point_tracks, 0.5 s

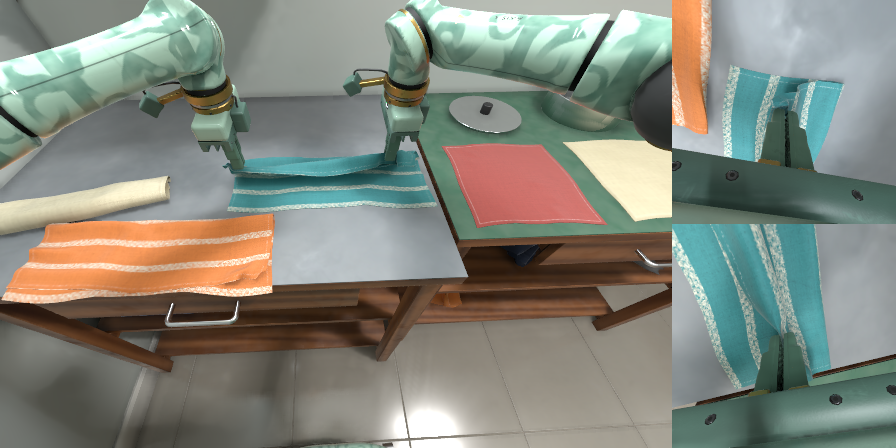R 110 -144 537, 0 54 84, -5 -84 54, 2. L -189 -121 508, -1 54 84, -4 -84 54, 2. Base. Head -3 52. Camera 1177, 0 -62 -79
0: (401.9, 95.9, 0.436)
1: (390.1, 155.7, 0.531)
2: (388.3, 148.0, 0.543)
10: (212.7, 102.5, 0.407)
11: (237.4, 156.0, 0.514)
12: (235.6, 164.2, 0.502)
base: (0.000, 0.000, 0.000)
head: (-0.053, 0.908)

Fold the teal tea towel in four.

0: (400.5, 112.0, 0.452)
1: (390.0, 170.6, 0.540)
2: (388.0, 163.2, 0.554)
10: (217.7, 126.5, 0.423)
11: (240.2, 177.7, 0.525)
12: (238.1, 185.9, 0.511)
head: (-0.052, 0.907)
